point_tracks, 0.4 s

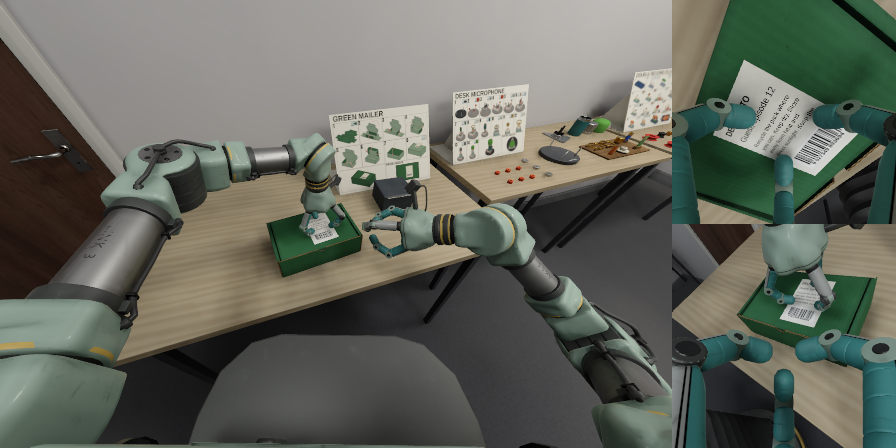R 77 13 528, -79 2 61, 60 20 78, 23, tips 0 -19 132, 17 9 132, -17 10 133. L -50 3 685, -1 67 74, 99 10 -7, 53, tips 0 35 136, 30 -17 136, -30 -17 136. Base. Head 1 45. Camera 1375, 0 -70 -71
0: (420.0, 228.6, 0.455)
1: (363.3, 227.0, 0.511)
2: (372.1, 230.2, 0.544)
3: (0.000, -0.019, 0.132)
4: (0.017, 0.009, 0.132)
5: (-0.017, 0.010, 0.133)
10: (316.8, 193.8, 0.597)
11: (330.4, 225.2, 0.683)
12: (306.9, 222.9, 0.688)
13: (0.000, 0.035, 0.136)
14: (0.030, -0.017, 0.136)
15: (-0.030, -0.017, 0.136)
base: (0.000, 0.000, 0.000)
head: (0.011, 0.791)

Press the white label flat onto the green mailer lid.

0: (423.7, 228.5, 0.450)
1: (366.1, 227.0, 0.507)
2: (374.8, 230.2, 0.540)
4: (0.017, 0.009, 0.133)
5: (-0.018, 0.009, 0.133)
10: (317.6, 192.8, 0.585)
11: (331.4, 224.9, 0.671)
12: (307.4, 222.6, 0.676)
13: (0.000, 0.034, 0.135)
15: (-0.030, -0.018, 0.136)
head: (0.010, 0.790)
